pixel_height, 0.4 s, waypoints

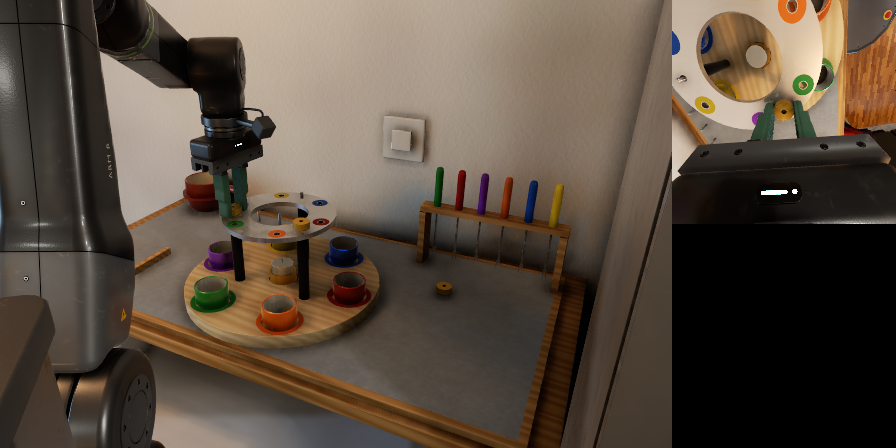R -170 339 801, 0 100 -1, -56 0 -83, 25. Base. Camera 511, 0 42 91, 100 1 0

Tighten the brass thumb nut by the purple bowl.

R232205173500501500510 B500500500
